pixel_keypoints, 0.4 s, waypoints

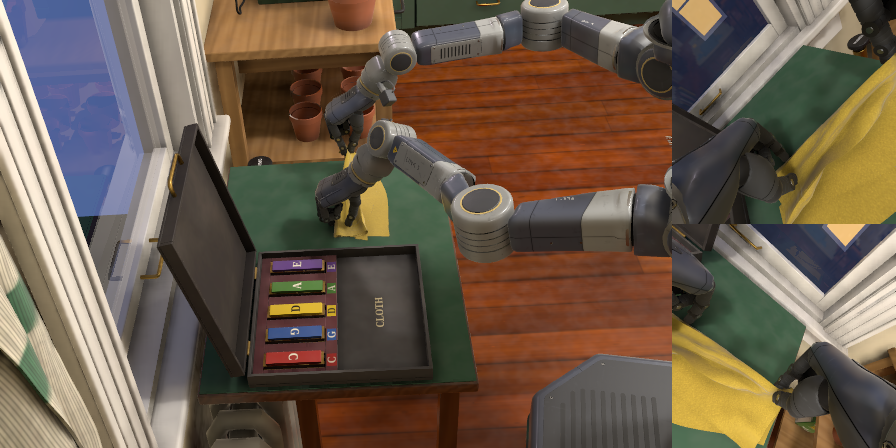R 22 -160 1753, 7 75 65, -100 7 2, 0, tips 15 39 125, 20 52 126, 6 45 63, -10 43 56, -22 42 50. L 8 -8 1647, 8 75 65, 98 6 -19, 8, tips 15 -31 125, 15 -64 126, 6 -44 74, -10 -41 66, -21 -39 59. Base. Camera 1092, -6 -75 -66

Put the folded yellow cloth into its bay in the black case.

R505312500514384500505385500t501517494i499483493m500500501r500500500l500500500 L500422500511494500501494499t500493500i501511500m500500500r500500500l500500500 B500500500
